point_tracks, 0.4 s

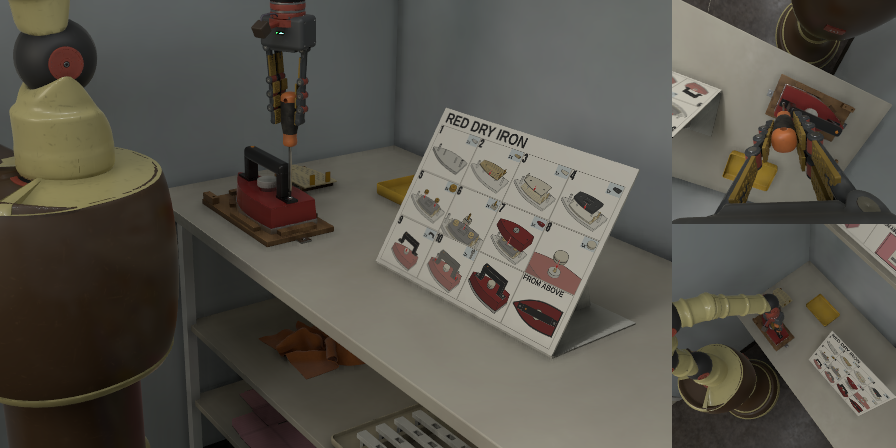R -86 -206 1772, 0 93 37, -86 -19 47, 30. Base. Camera 701, 1 -93 -37
0: (287.5, 46.5, 1.727)
1: (300.2, 113.1, 1.760)
2: (277.2, 109.4, 1.784)
base: (0.000, 0.000, 0.000)

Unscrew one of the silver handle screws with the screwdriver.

0: (285.7, 47.7, 1.728)
1: (297.1, 111.3, 1.780)
2: (276.2, 113.7, 1.764)
